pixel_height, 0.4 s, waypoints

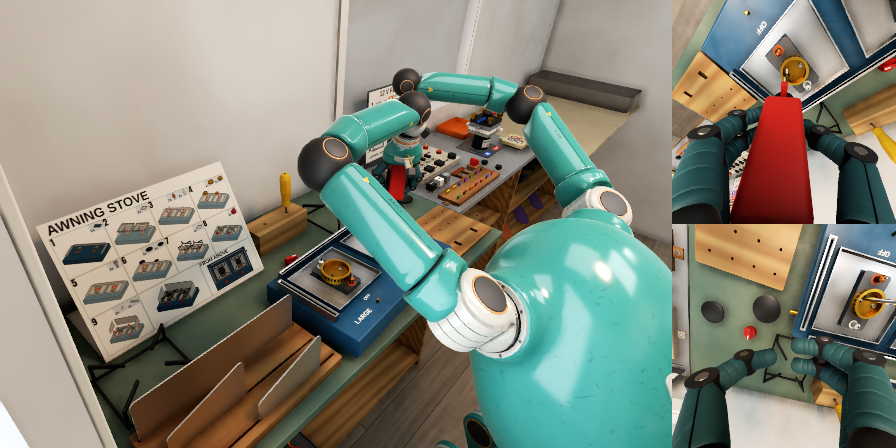R 192 539 1122, -1 100 1, -36 0 -93, 13, tips 0 -16 130, 12 15 130, -12 14 131. L 171 519 969, -2 95 30, -99 1 -11, 35, tips 0 24 144, 12 -28 146, -12 -28 146. Base. Camera 752, 3 55 83, 100 -5 0

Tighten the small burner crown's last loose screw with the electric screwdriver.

R393165213500500500501t500501500i500500500m500500500 L392184233500500500485t500466483i500531489m500530489 B500500500
